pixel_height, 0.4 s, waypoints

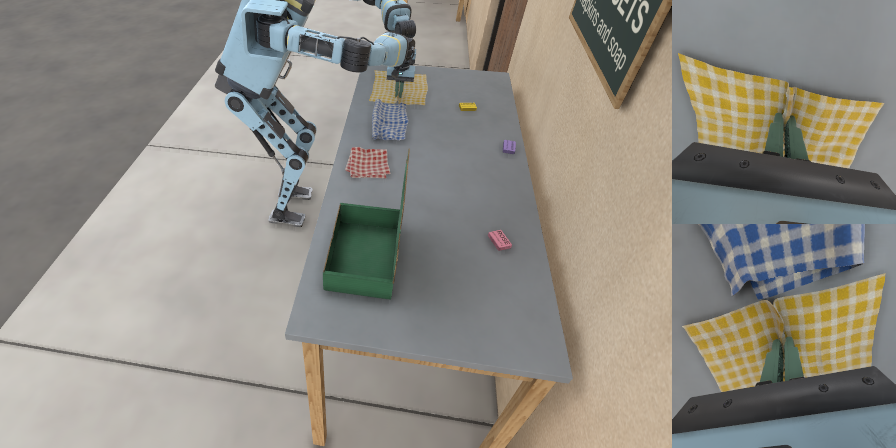R 264 960 1719, 0 100 1, -98 0 18, 4. L 288 960 1877, 0 100 0, 99 0 -16, 4. Base. Camera 973, 0 71 70, 100 0 0

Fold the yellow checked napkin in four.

R398094010500500501496 L400076011500500500496
